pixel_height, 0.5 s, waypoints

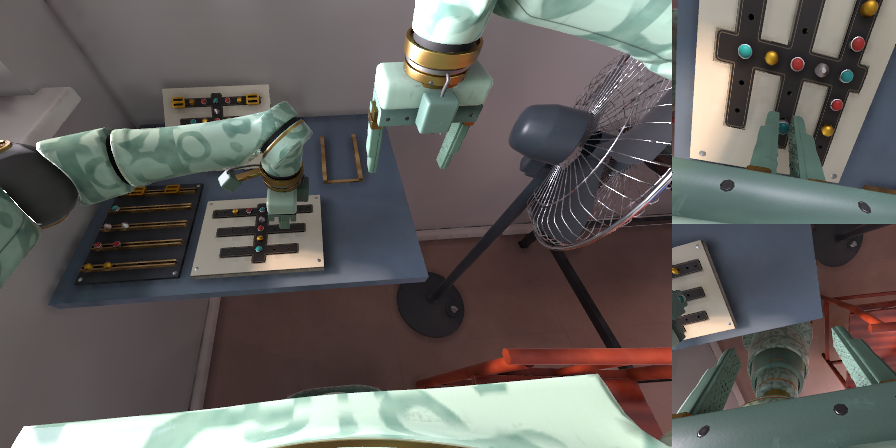R 100 263 282, 0 100 0, 100 0 8, 90. L -106 457 316, -13 99 -1, -8 0 100, 11. Base. Camera 505, 0 83 55, 100 0 0

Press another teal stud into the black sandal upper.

R407159242 L285221040501500500489 B500500500
